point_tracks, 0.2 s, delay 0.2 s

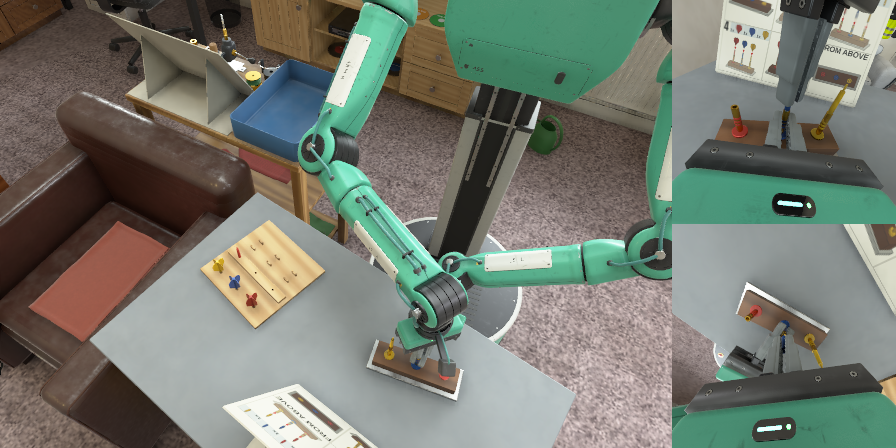R 170 251 940, 1 61 79, -95 25 -18, 5. L 171 280 980, -46 84 -30, -88 -38 29, 8. Base. Camera 1012, 0 -60 -80
0: (429.8, 322.8, 0.845)
1: (426.4, 347.5, 0.942)
2: (414.7, 351.3, 0.938)
10: (440.0, 306.7, 1.015)
11: (411.1, 355.2, 0.984)
12: (423.5, 361.3, 0.976)
base: (0.000, 0.000, 0.000)

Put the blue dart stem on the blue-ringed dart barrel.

0: (428.9, 322.8, 0.847)
1: (424.5, 351.9, 0.939)
2: (415.4, 346.6, 0.946)
10: (440.4, 307.1, 1.015)
11: (413.3, 356.5, 0.982)
12: (422.3, 360.9, 0.976)
